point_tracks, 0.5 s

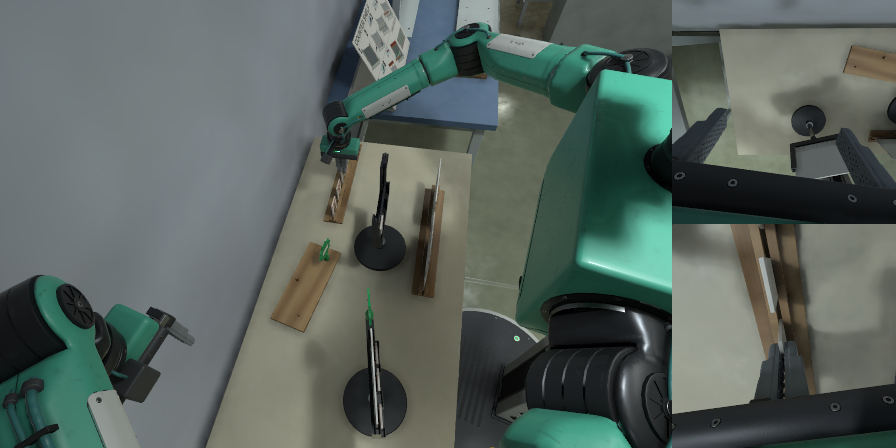R 20 -174 1212, 8 53 84, -97 -14 18, 3. L -220 195 467, 8 53 84, 40 -79 46, 110. Base. Camera 996, -8 -53 -84
0: (338.5, 140.9, 1.110)
1: (344.9, 168.3, 1.210)
2: (337.8, 167.4, 1.214)
10: (93.9, 360.2, 0.366)
11: (185.1, 333.5, 0.497)
12: (119.0, 439.2, 0.437)
base: (0.000, 0.000, 0.000)

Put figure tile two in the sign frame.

0: (338.0, 132.7, 1.082)
1: (344.1, 161.3, 1.182)
2: (337.8, 160.6, 1.185)
10: (94.0, 360.1, 0.366)
11: (185.2, 333.5, 0.497)
12: (119.1, 439.1, 0.437)
